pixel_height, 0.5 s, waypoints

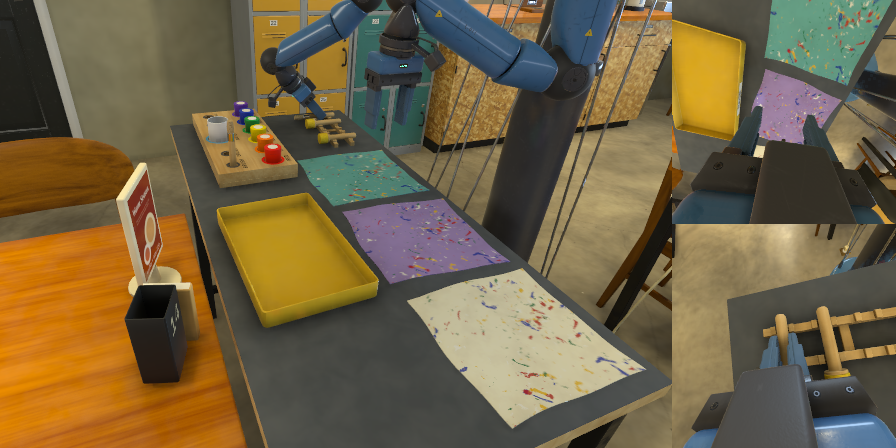R -28 483 1386, 62 75 24, 36 0 -93, 14. L 112 295 834, -4 100 2, 87 3 49, 60. Base. Camera 509, 3 54 84, 100 -5 0

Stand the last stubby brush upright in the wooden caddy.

R314105058494499511495 L385118214 B500500500
